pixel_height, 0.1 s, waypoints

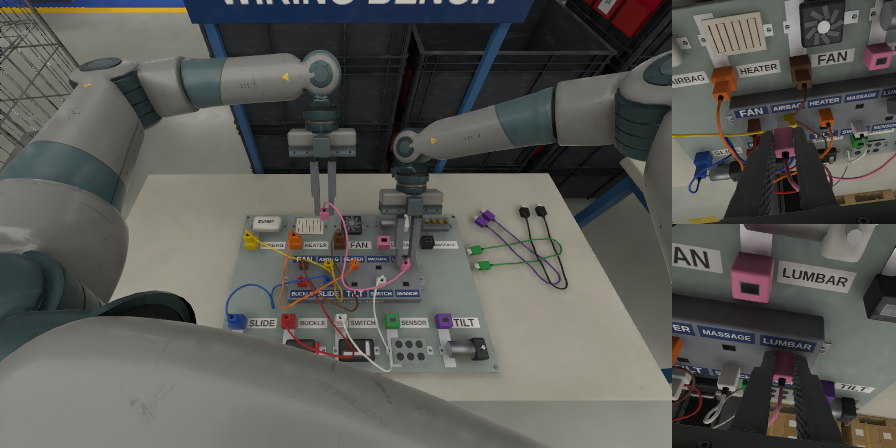R 162 587 274, 0 79 -62, 100 0 1, 19. L -26 487 350, 1 86 -52, 100 0 1, 19. Base. Head 19 57. Camera 642, 0 84 54, 100 0 0

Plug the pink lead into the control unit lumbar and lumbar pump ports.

R404258058501500500481 L323208156500499501481 B499500500 E498500
